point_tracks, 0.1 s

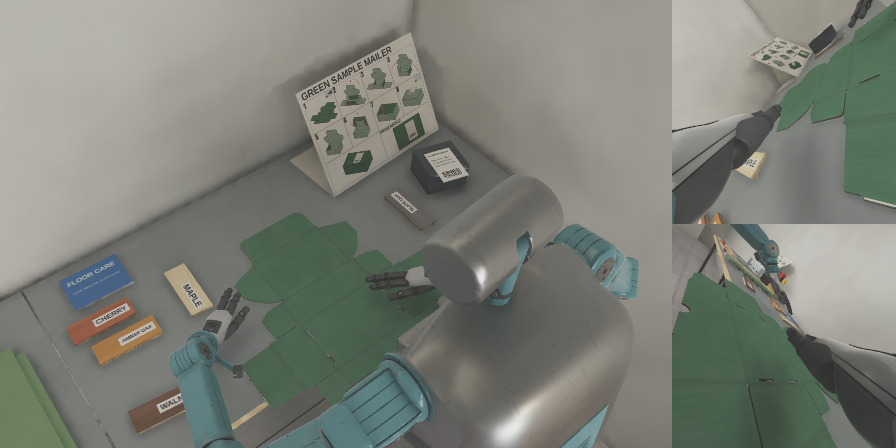R 169 179 1630, -32 59 74, -94 -29 -17, 29, tips 56 104 73, 27 143 97, 4 153 102. L -248 258 1550, 2 44 90, -13 89 -43, 29, tips 55 -104 74, 27 -143 97, 4 -153 102. Base. Camera 2181, 1 -66 -75
0: (427.2, 271.0, 1.541)
1: (415.6, 301.2, 1.634)
2: (396.6, 295.6, 1.625)
3: (0.056, 0.104, 0.073)
4: (0.027, 0.143, 0.097)
5: (0.004, 0.153, 0.102)
10: (216.2, 320.4, 1.443)
11: (223.5, 347.4, 1.540)
12: (227.7, 326.4, 1.561)
13: (0.055, -0.104, 0.074)
14: (0.027, -0.143, 0.097)
15: (0.004, -0.153, 0.102)
base: (0.000, 0.000, 0.000)

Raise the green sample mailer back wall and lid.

0: (434.5, 287.2, 1.533)
1: (421.5, 317.2, 1.625)
2: (402.3, 313.1, 1.612)
3: (0.055, 0.104, 0.074)
10: (208.3, 322.7, 1.461)
11: (217.1, 348.2, 1.560)
12: (223.3, 327.8, 1.579)
13: (0.056, -0.104, 0.075)
